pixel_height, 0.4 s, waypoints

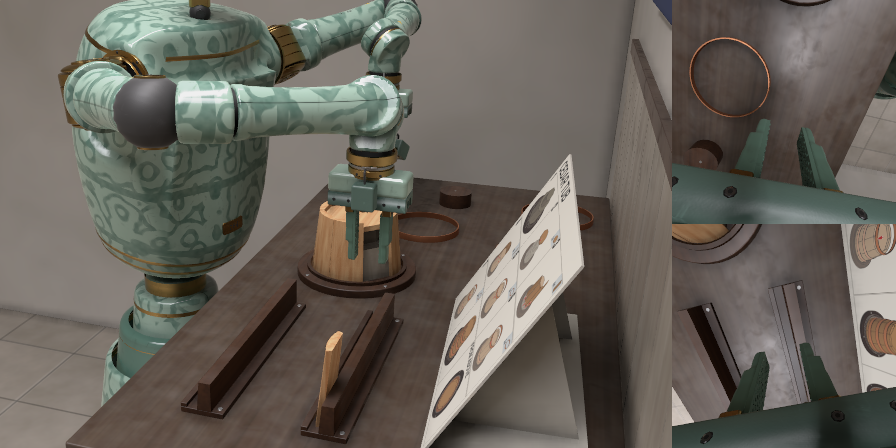R 54 445 1042, 0 100 1, 96 0 -29, 34. L 95 428 1524, -1 100 0, -96 -1 28, 30. Base. Camera 586, 1 36 93, 100 -2 0

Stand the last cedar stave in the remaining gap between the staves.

R346293144502500508500 L379148157 B500500500
